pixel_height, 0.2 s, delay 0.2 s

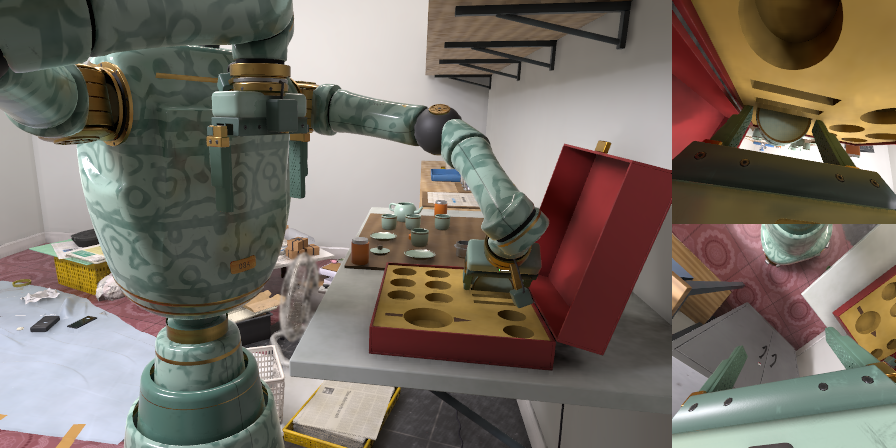R -88 102 591, 0 100 0, 63 0 78, 110. L 288 306 834, 13 70 70, -98 0 19, 83. Base. Camera 362, 0 23 97, 100 -1 0

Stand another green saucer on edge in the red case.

R263193260 L494271078500500500500 B500500500
